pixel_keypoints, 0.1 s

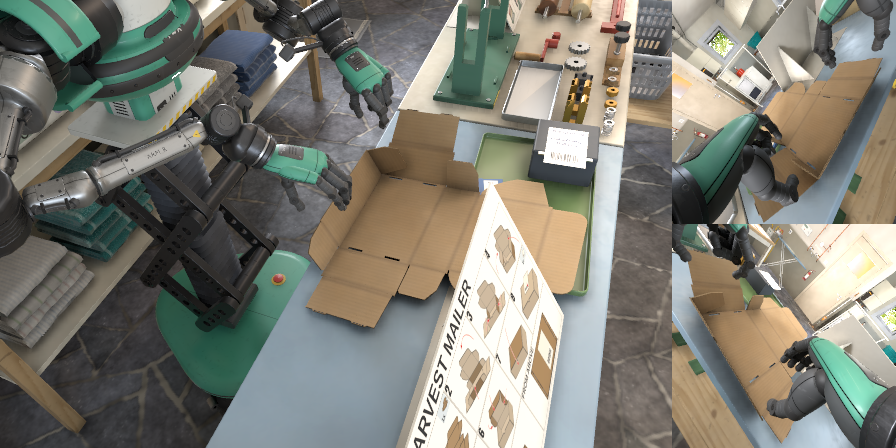R -27 -42 929, 26 71 66, 97 -20 -17, 60, tips 15 10 124, 21 84 125, 4 84 125, -12 85 122, -28 87 109. L 70 -205 1057, 27 73 62, -54 -42 73, 40, tips 15 -9 115, 15 -84 116, 6 -44 74, -10 -40 66, -21 -39 60. Base. Camera 784, -9 -68 -73

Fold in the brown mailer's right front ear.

R461381497461471495505457495t500500500i500500500m500500500r500500500l500500500 L519263500526340498542351502t500500500i500500500m500500500l499500500 B500500500
